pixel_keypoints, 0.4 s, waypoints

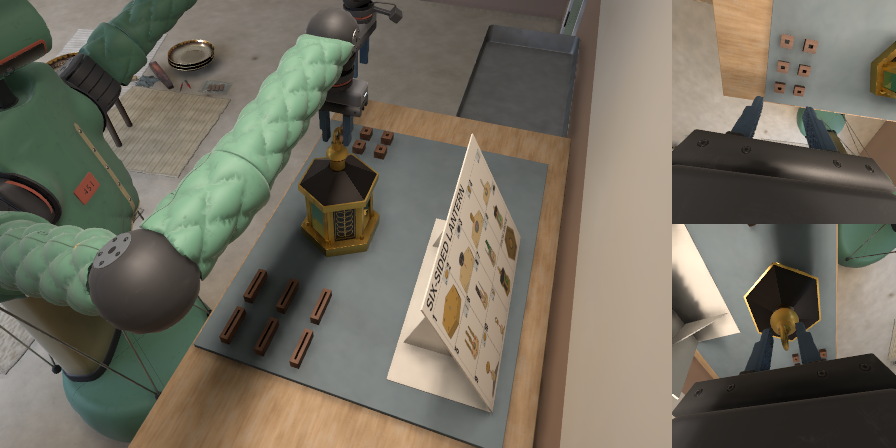R 2 -170 993, 3 66 75, -93 -25 26, 32. L 56 -388 1249, 3 66 75, -41 69 -59, 56. Base. Camera 918, -3 -66 -75

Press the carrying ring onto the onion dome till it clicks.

R496255461 L522192500 B500500500
